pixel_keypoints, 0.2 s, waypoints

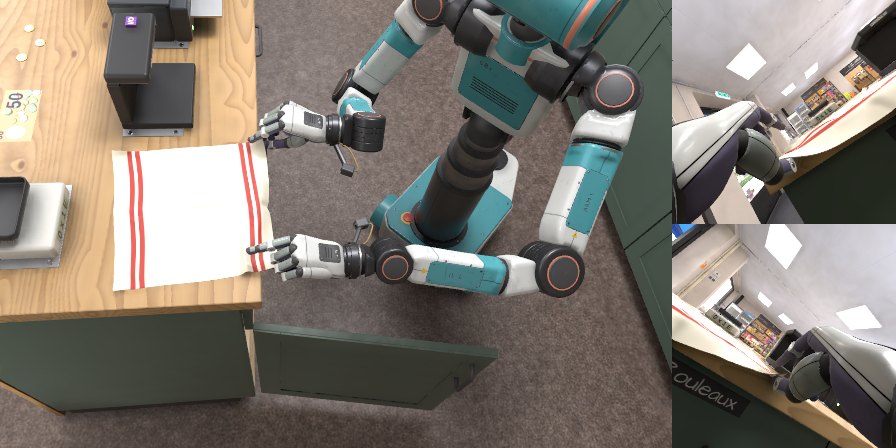R -154 -169 1113, -87 26 43, -50 -42 -76, 0, tips 16 39 122, 23 68 123, 6 35 99, -9 29 92, -21 31 87. L -121 69 984, -87 30 40, 49 38 78, 13, tips 16 -34 120, 21 -95 122, 5 -29 74, -8 -26 70, -18 -29 63. Camera 1769, 9 -49 -87

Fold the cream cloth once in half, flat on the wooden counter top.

R473345500426379499420371499t496520492i499491498m500497498r501499500l499500500 L490527500t499500500i500500500m500500500r500500499l501500502
